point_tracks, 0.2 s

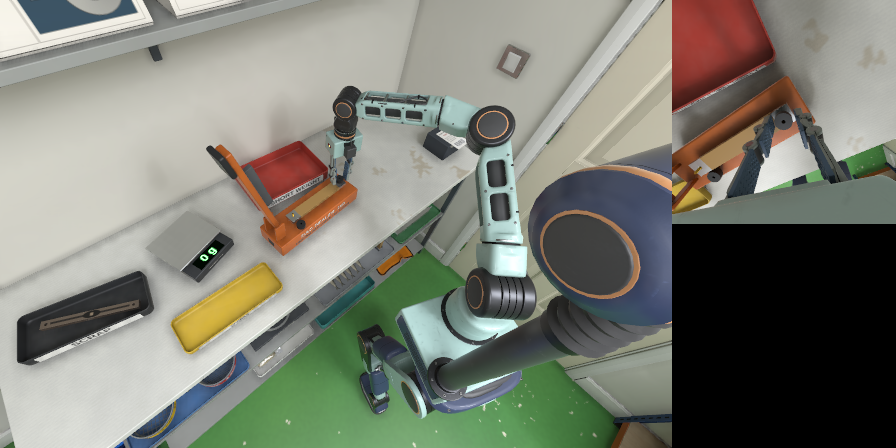R 13 -162 1036, -7 55 83, 88 -35 31, 37. Base. Camera 873, 6 -56 -82
0: (341.8, 148.4, 0.937)
1: (331.4, 177.8, 1.028)
2: (346.2, 172.6, 1.045)
base: (0.000, 0.000, 0.000)

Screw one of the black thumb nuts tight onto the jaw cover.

0: (341.6, 148.3, 0.938)
1: (332.6, 177.2, 1.030)
2: (344.5, 173.5, 1.044)
